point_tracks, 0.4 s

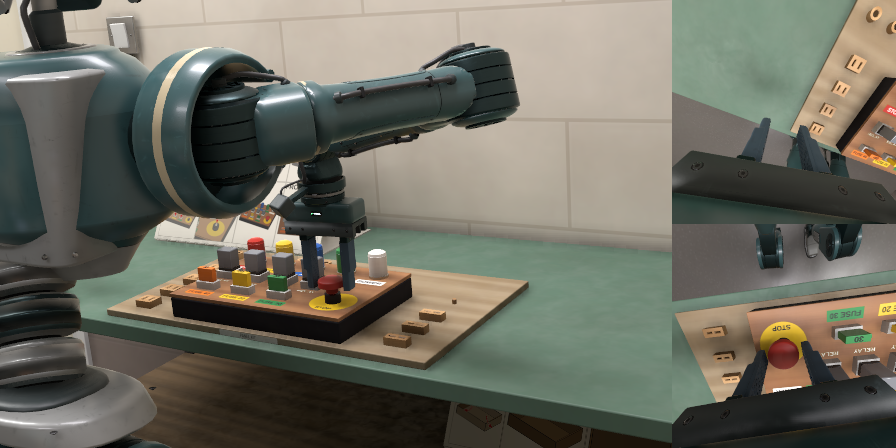R -7 82 1426, 9 96 25, -88 -4 47, 47. L -395 -29 1671, 9 96 25, 91 2 -40, 38. Base. Camera 530, -9 -96 -26
0: (322.2, 199.3, 1.396)
1: (350.7, 280.6, 1.411)
2: (310.0, 277.5, 1.442)
10: (93.3, 137.0, 1.640)
11: (117.7, 206.5, 1.659)
12: (90.0, 205.9, 1.682)
base: (0.000, 0.000, 0.000)

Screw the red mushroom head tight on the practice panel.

0: (322.5, 199.2, 1.396)
1: (351.8, 274.7, 1.436)
2: (308.3, 283.2, 1.416)
10: (93.3, 137.1, 1.640)
11: (117.7, 206.6, 1.659)
12: (90.0, 206.0, 1.682)
